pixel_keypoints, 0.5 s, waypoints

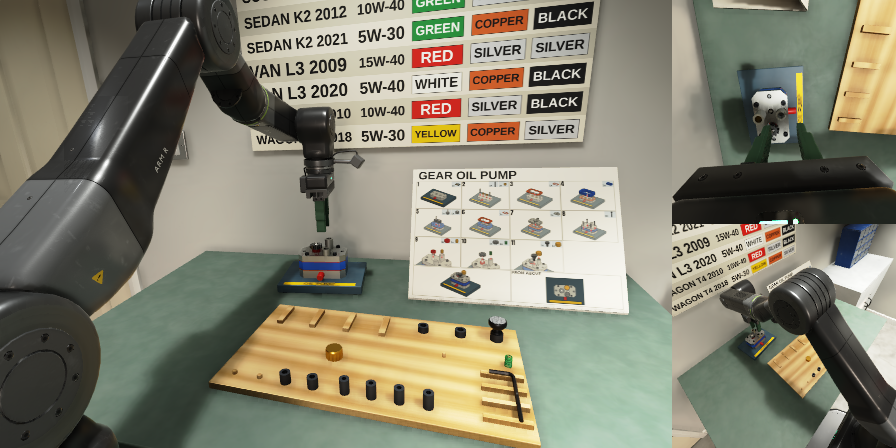R -30 0 905, 5 96 28, -14 29 -95, 35. Base. Camera 410, -5 -96 -28

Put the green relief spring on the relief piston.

R545456334539537342554551337 B500500500
